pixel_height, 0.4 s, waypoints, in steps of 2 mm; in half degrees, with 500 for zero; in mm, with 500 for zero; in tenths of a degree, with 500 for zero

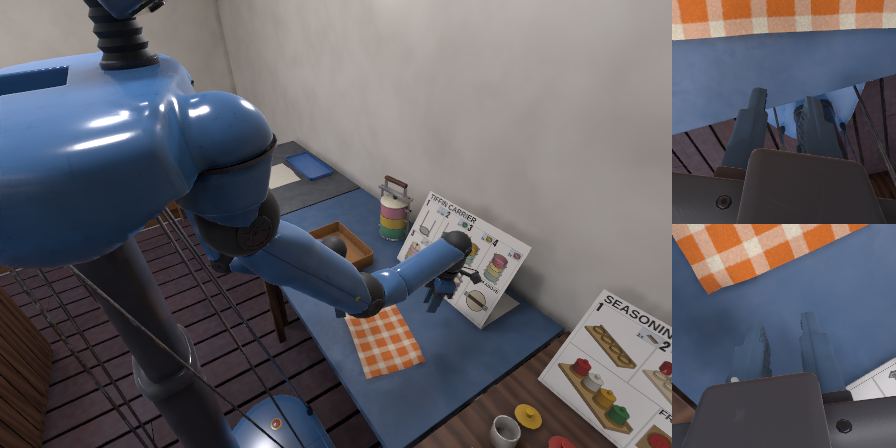R 228 792 707, -22 97 -1, -4 0 100, 26. L -37 783 696, 4 100 1, 3 1 -100, 26. Base. Camera 1749, -4 57 82, 100 6 0

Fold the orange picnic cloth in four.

R429303478 L339308483 B517460607
